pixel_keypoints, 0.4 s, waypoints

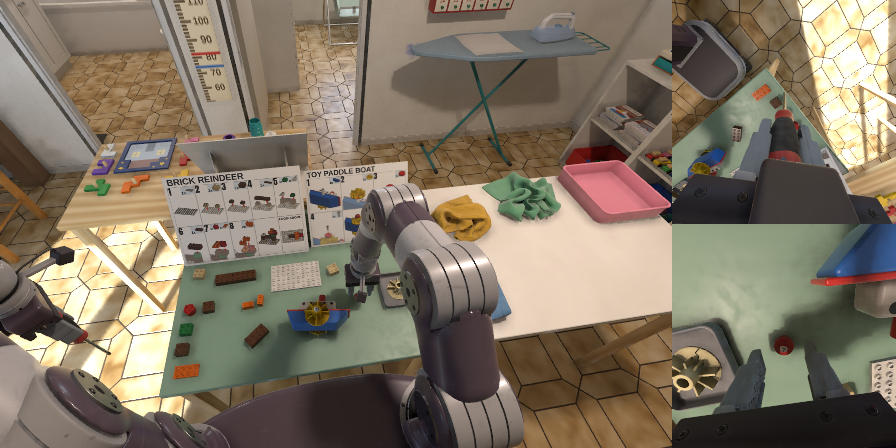R 72 203 943, 0 64 77, -100 7 -6, 46. L -500 194 576, 1 63 78, -77 -50 41, 30. Base. Camera 900, 0 -64 -77

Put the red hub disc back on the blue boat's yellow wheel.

R524576528532603526512606526 L179612499227643496236665503 B500500500
